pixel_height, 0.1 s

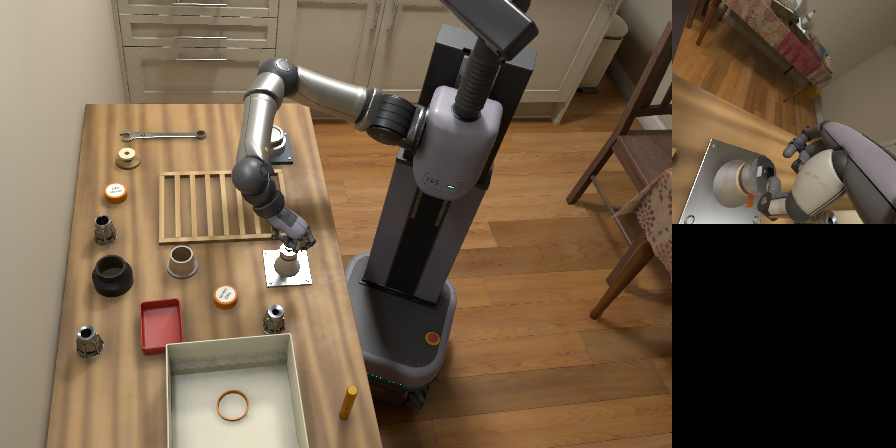R 50 1075 860, 0 100 0, 94 0 -35, 16, tips 14 19 91, 14 59 91, 5 36 63, -8 33 56. Base. Camera 1164, 10 75 65, 99 -13 0

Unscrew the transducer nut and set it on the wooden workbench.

R289245085500500500501t500500500i500500500m500500500r500500500 B500500500
